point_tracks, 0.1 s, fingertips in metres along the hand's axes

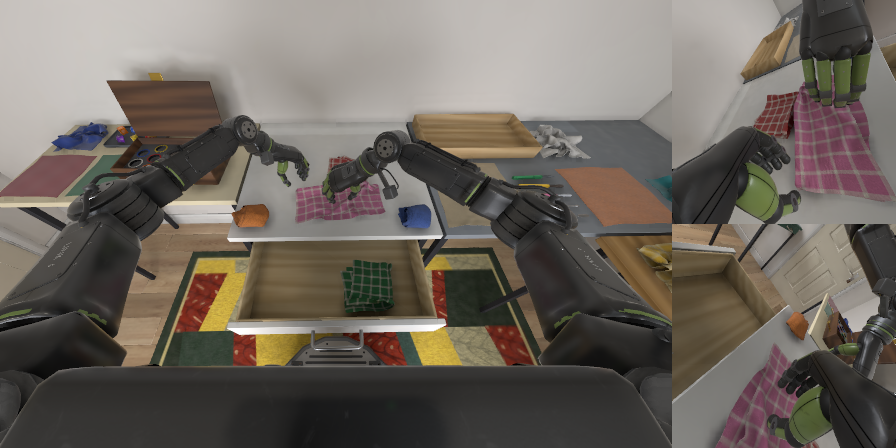R 17 -78 669, -3 36 93, -99 12 -8, 36, tips 15 21 124, 21 73 126, 4 72 125, -13 73 121, -27 75 109. L -129 -142 718, 3 61 79, -83 46 -32, 36, tips 15 -21 124, 21 -72 125, 4 -73 126, -12 -73 121, -27 -75 109. Base. Head 0 55. Camera 1362, 0 -57 -82
0: (343.5, 174.5, 0.557)
1: (350.0, 196.0, 0.671)
2: (331.6, 198.0, 0.667)
3 thumb: (0.015, 0.021, 0.124)
4 index: (0.021, 0.073, 0.126)
5 middle: (0.004, 0.072, 0.125)
6 ring: (-0.013, 0.073, 0.121)
7 little: (-0.027, 0.075, 0.109)
10: (287.0, 145.7, 0.623)
11: (286.9, 182.2, 0.709)
12: (302.3, 175.3, 0.727)
13 thumb: (0.015, -0.021, 0.124)
14 index: (0.021, -0.072, 0.125)
15 middle: (0.004, -0.073, 0.126)
16 ring: (-0.012, -0.073, 0.121)
17 little: (-0.027, -0.075, 0.109)
base: (0.000, 0.000, 0.000)
head: (-0.002, 0.961)

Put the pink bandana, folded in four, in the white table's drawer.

0: (334.3, 176.7, 0.559)
1: (342.7, 198.8, 0.672)
2: (324.0, 200.8, 0.668)
10: (289.7, 147.0, 0.627)
11: (288.4, 182.6, 0.715)
12: (304.8, 177.2, 0.729)
13 thumb: (0.015, -0.022, 0.124)
14 index: (0.021, -0.073, 0.125)
15 middle: (0.004, -0.073, 0.125)
head: (-0.004, 0.961)
